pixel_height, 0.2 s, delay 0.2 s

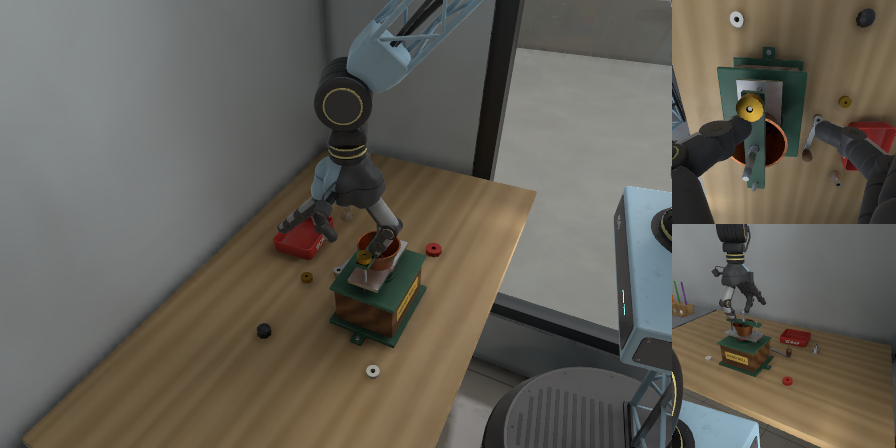R -5 574 651, 0 100 0, -88 0 48, 63, tips 0 -45 169, 30 125 157, 0 42 171, -30 122 159. Camera 767, -4 63 77, 100 6 0

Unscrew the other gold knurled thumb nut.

R334241194500500500499t500501500i500499501m500500500r500504496
